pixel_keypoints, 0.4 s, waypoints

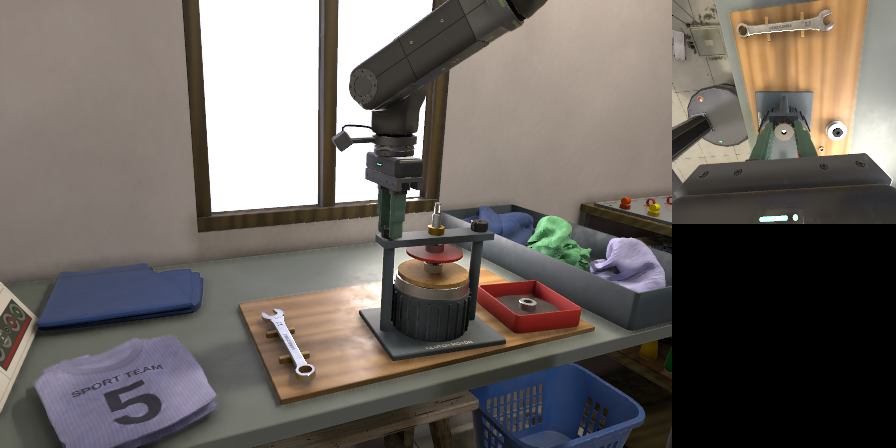R 90 6 762, -1 96 27, -36 -26 90, 28. Base. Camera 423, 2 -96 -28

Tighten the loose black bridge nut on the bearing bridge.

R555395499549508505555499493 B500500500
